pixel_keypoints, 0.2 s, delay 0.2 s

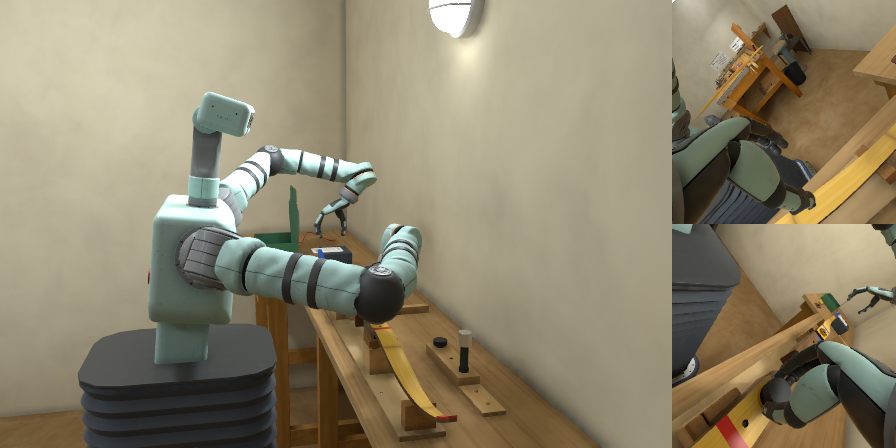R 89 199 1368, 1 98 18, -40 -16 90, 26, tips 11 19 104, 18 58 105, 3 59 105. L -14 29 1850, 2 98 19, 98 -5 17, 58, tips 13 -4 105, 17 -74 105, 3 -75 106. Base. Camera 583, -1 -98 -18

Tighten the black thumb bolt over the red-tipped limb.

R538552501538631505536624497t503518495i499488497m500493498 L494455500509511501481513500t500500500i500500500m500500500
